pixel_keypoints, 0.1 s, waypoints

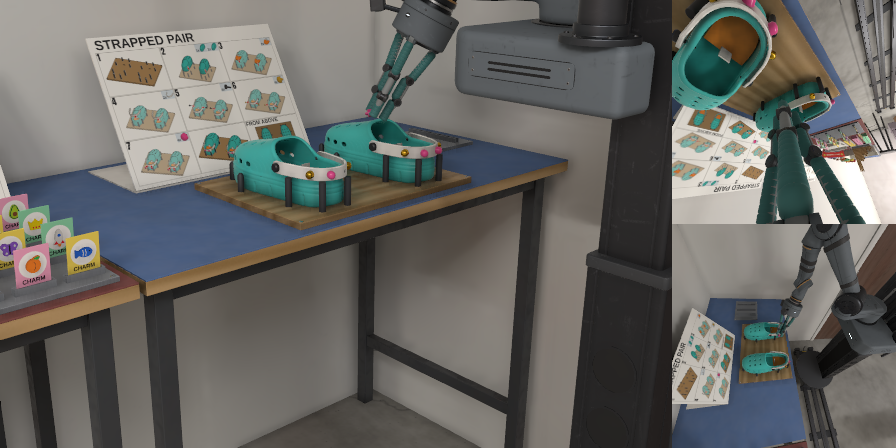R 74 -201 1509, -47 84 29, 59 54 -60, 16. Base. Camera 449, 0 -95 -32

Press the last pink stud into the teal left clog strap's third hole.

R575242490535326489545338491 B500501500
